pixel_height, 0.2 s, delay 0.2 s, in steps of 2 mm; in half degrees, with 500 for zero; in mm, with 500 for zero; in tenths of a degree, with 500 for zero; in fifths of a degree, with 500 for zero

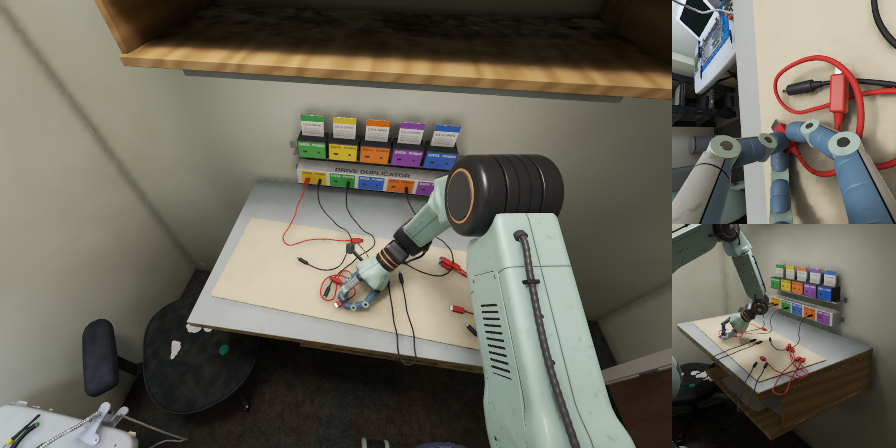R 23 710 328, -67 64 -36, 56 76 31, 5, tips 0 -4 142, 13 3 146, -13 2 146. Base. Head 8 50. Camera 1554, 0 77 64, 100 0 0

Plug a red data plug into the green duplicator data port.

R344295435500500500495t500500501i487497494m513498494
